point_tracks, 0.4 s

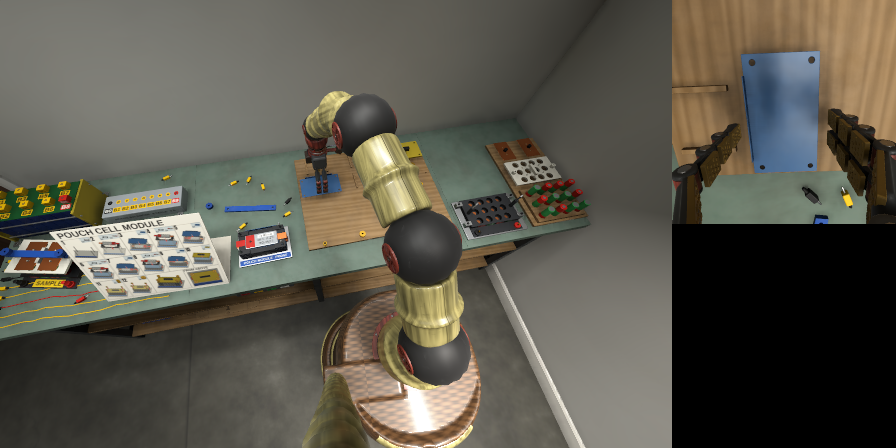R -67 -185 1075, -1 45 89, 20 87 -44, 100. Camera 942, 0 -45 -89
0: (317.3, 159.3, 0.968)
1: (316.4, 167.4, 1.101)
2: (321.5, 190.4, 1.048)

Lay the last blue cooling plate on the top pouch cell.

0: (317.1, 160.0, 0.970)
1: (316.3, 167.8, 1.104)
2: (321.3, 190.9, 1.051)
